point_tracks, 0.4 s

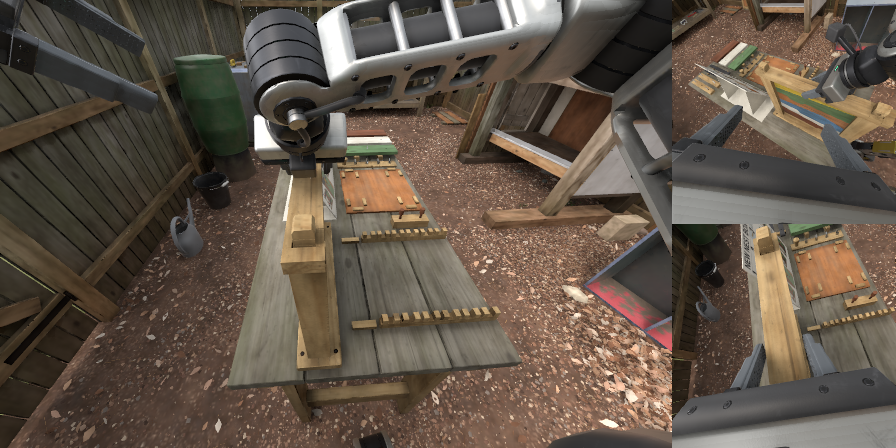R -48 -99 388, -5 10 99, 100 -5 5, 53. L -222 -173 247, 56 10 82, 45 80 -40, 110. Base. Head -11 41. Camera 517, 0 -75 -66
0: (299.6, 130.3, 0.269)
1: (285.9, 166.6, 0.386)
2: (328.1, 165.1, 0.390)
10: (-103.1, -55.9, 0.148)
11: (139.5, 100.2, 0.220)
12: (128.5, 38.7, 0.273)
base: (0.000, 0.000, 0.000)
head: (-0.200, 0.721)

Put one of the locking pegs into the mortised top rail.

0: (298.8, 126.8, 0.264)
1: (281.7, 164.8, 0.381)
2: (331.4, 163.1, 0.385)
10: (-102.9, -55.8, 0.148)
11: (139.5, 100.2, 0.221)
12: (128.5, 38.7, 0.273)
base: (0.000, 0.000, -0.001)
